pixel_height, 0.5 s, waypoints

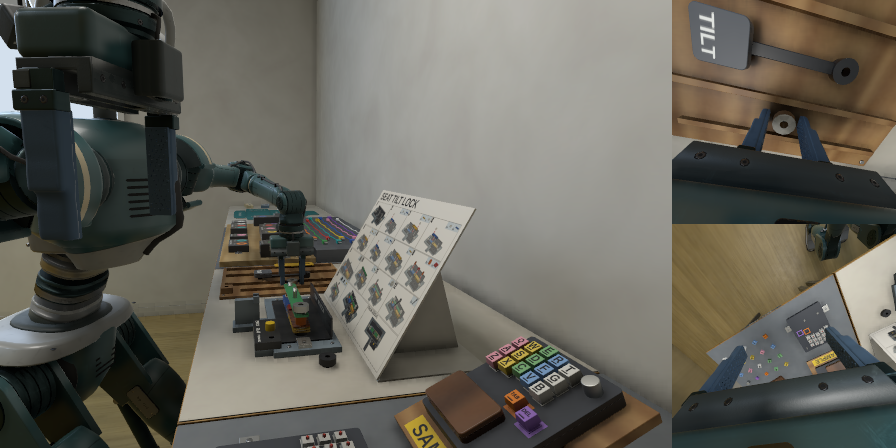R -157 35 304, 0 100 0, 9 0 100, 110. L -114 312 1075, 0 100 1, 98 -1 21, 39. Base. Camera 332, 0 15 99, 100 -1 0

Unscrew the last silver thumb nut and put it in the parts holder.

R120207297 L291267055500506500500 B500500500
